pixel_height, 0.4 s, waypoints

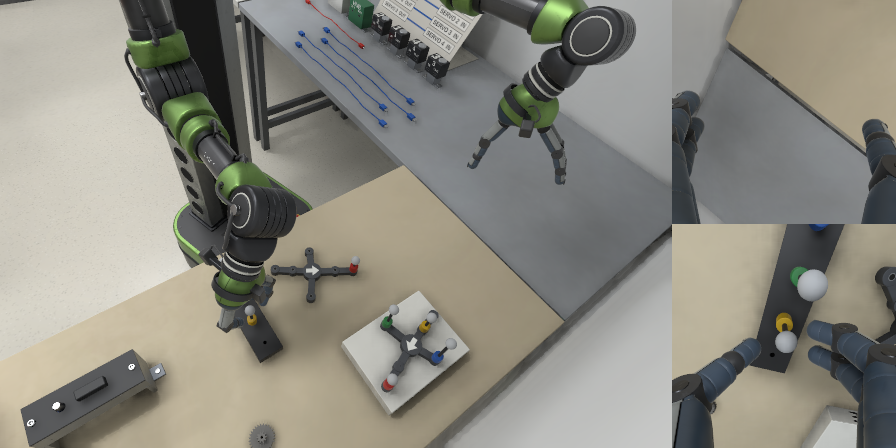R -99 671 281, 2 100 4, 53 -4 85, 38, tips 0 -28 146, 12 27 147, -12 27 147. L 375 483 496, 21 95 -25, -86 30 41, 126, tips 0 75 145, 12 -74 147, -12 -74 147. Base. Camera 753, 7 81 58, 100 -9 0

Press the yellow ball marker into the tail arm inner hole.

R250317038500500500486t500506499i500496500m500496500 L515166270t500500500 B500500500
